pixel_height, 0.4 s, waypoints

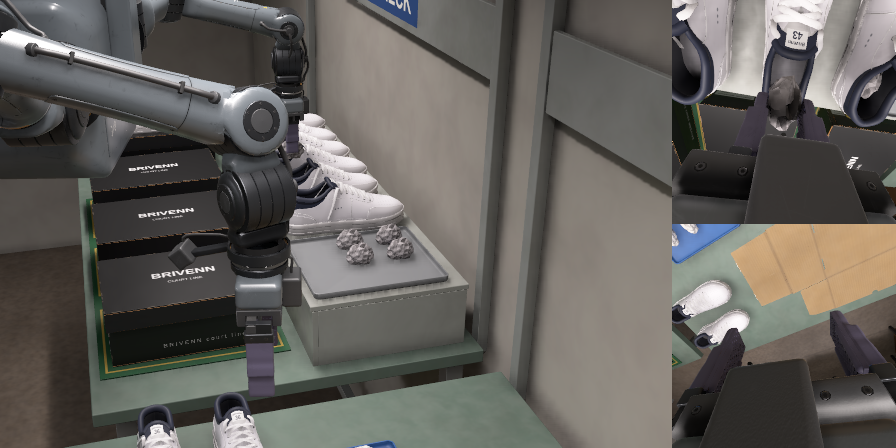R -86 569 867, 0 100 0, 3 0 -100, 94. L -112 707 2009, 0 100 0, 29 0 -96, 34. Base. Camera 1004, 0 42 91, 100 0 0

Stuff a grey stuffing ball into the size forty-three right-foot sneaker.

R263359434 L290162250500499500495 B500500500
